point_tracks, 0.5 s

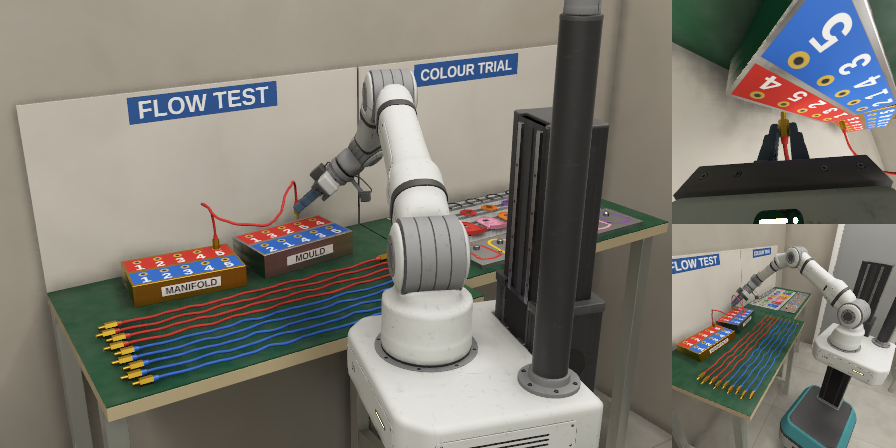R -89 -46 1908, -72 59 35, -16 35 -92, 14. Base. Camera 1532, -2 -94 -35
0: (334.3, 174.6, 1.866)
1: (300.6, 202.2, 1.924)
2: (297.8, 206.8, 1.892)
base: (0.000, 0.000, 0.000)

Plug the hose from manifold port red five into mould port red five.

0: (335.9, 181.4, 1.868)
1: (300.4, 208.3, 1.920)
2: (298.8, 211.1, 1.901)
